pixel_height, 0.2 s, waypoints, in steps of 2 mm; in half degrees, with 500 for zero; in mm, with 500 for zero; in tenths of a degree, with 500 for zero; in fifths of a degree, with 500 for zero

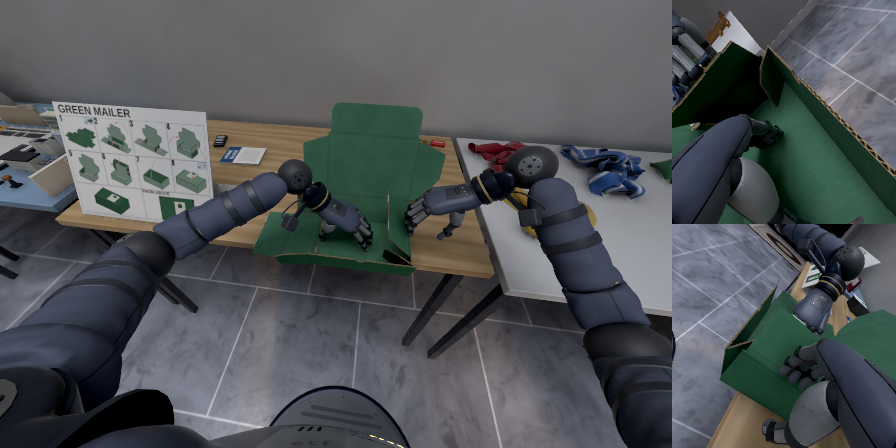R 210 431 353, -11 99 2, -98 -11 15, 54, tips 15 13 124, 21 84 126, 4 81 125, -13 81 122, -28 82 110. L 22 507 383, 4 100 6, -97 3 23, 96, tips 13 11 122, 21 -106 124, 4 -105 125, -12 -107 121, -28 -104 102. Base. Head 8 49. Camera 1302, 0 75 66, 100 0 0

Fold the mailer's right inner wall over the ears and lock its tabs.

R425234431499500498498t501501500i501496500m500500500r500500500 L342246389497500501500t506497500i500500500m502496500r500500500 B500500500 E499500
